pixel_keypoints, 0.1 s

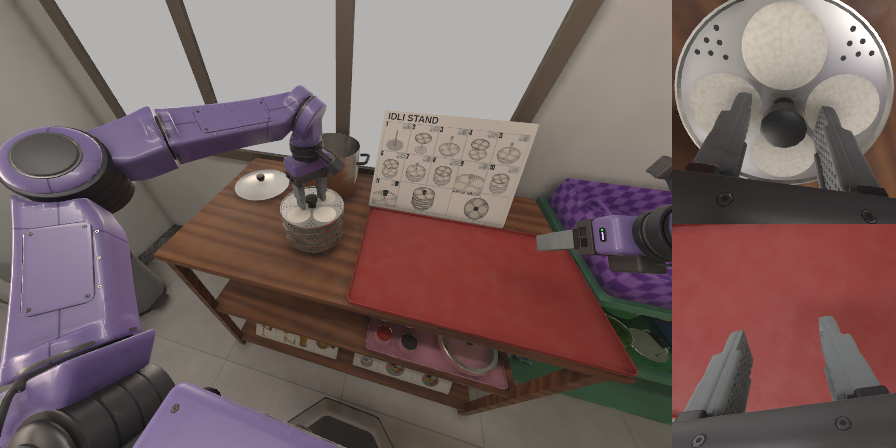R 404 36 396, 5 17 98, 100 6 -6, 54. L -63 -63 575, 0 71 71, -80 42 -42, 49. Base. Head 17 45. Camera 1285, 0 -71 -71

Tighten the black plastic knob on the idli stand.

R815515502 L471395493462468491487452497 B500500500
